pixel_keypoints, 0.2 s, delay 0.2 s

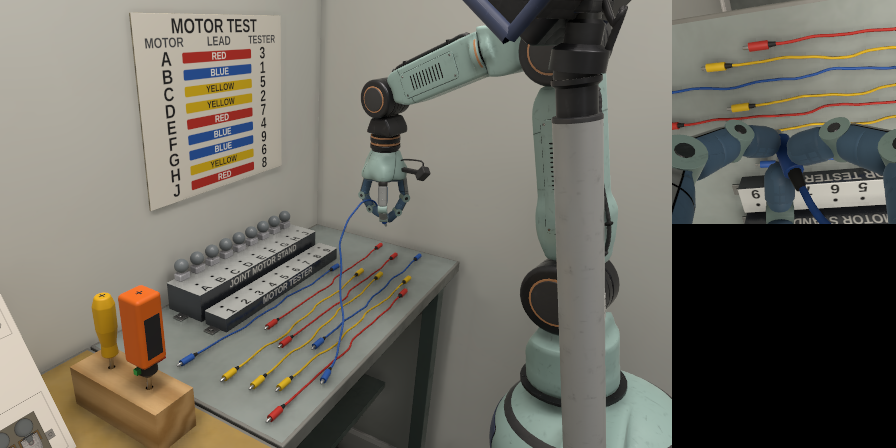R 101 -12 1117, 2 92 39, -94 15 -31, 8, tips 0 -11 142, 12 4 132, -12 4 132. Base. Camera 587, 3 -93 -37

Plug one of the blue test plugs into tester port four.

R516408486514492481503491487t500503498i487496491m513496491 B500500500
